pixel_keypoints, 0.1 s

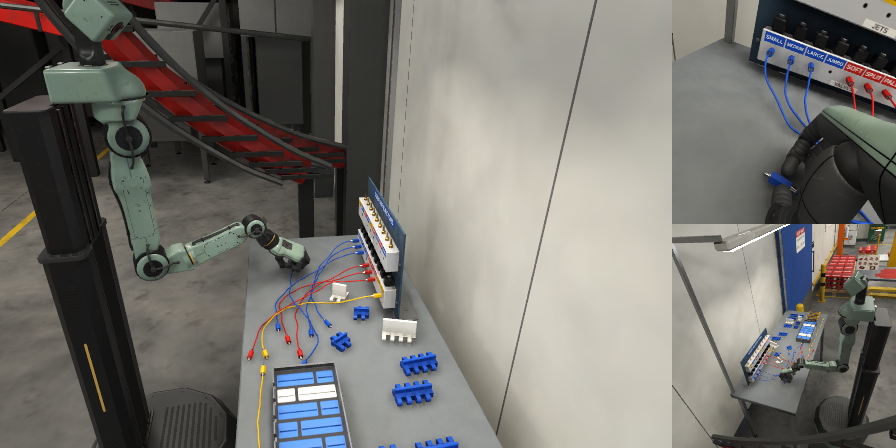R -158 169 1702, 1 75 66, 100 2 -3, 5, tips 22 38 129, 24 70 131, 8 53 77, -13 51 68. Base. Camera 885, 1 -90 -43

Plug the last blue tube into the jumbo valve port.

R455531500453565500462565500t500496500i499506500m500501508r500497508 B500500500
